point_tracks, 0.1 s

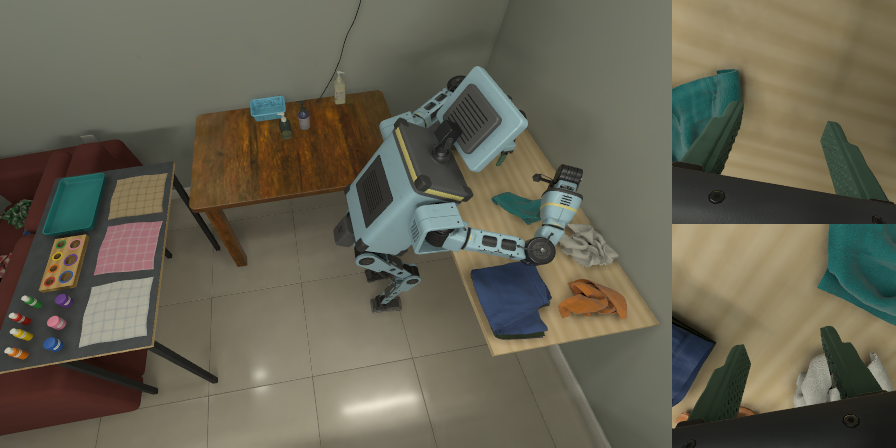R 848 -62 1449, 4 55 84, 51 -73 45, 59. L 718 -299 1588, 2 56 83, -19 -81 55, 65. Base. Camera 2207, -4 -55 -83
0: (555.4, 189.7, 1.349)
1: (538.9, 214.9, 1.432)
2: (543.6, 201.2, 1.467)
10: (504.3, 136.2, 1.489)
11: (490.2, 150.0, 1.612)
12: (498.5, 163.3, 1.565)
base: (0.000, 0.000, 0.000)

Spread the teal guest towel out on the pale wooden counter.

0: (555.4, 190.0, 1.353)
1: (538.4, 214.8, 1.437)
2: (544.0, 201.5, 1.471)
10: (504.7, 136.6, 1.490)
11: (489.6, 150.7, 1.612)
12: (499.4, 163.6, 1.566)
